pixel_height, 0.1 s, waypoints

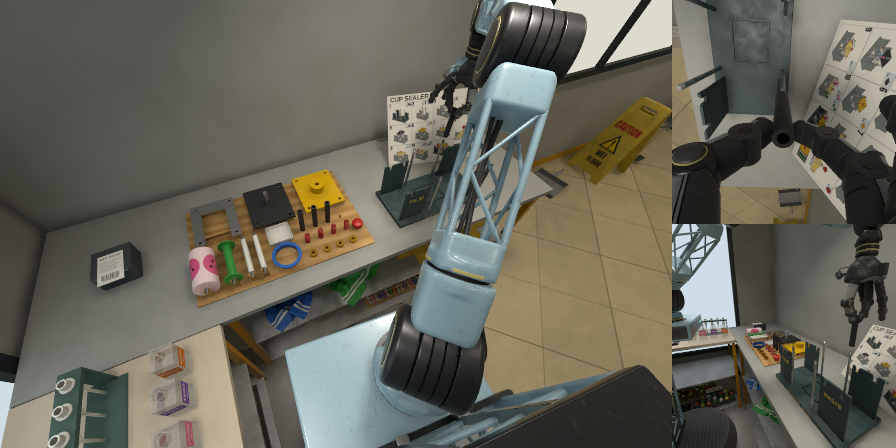R 417 549 913, 0 100 1, -40 -1 91, 12, tips 0 -20 175, 30 95 176, 0 16 177, -30 95 176. Base. Head -19 53. Camera 887, 0 80 60, 100 0 0

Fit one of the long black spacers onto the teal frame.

R453111331501500500488t500517493i500500500m500473487r500500500
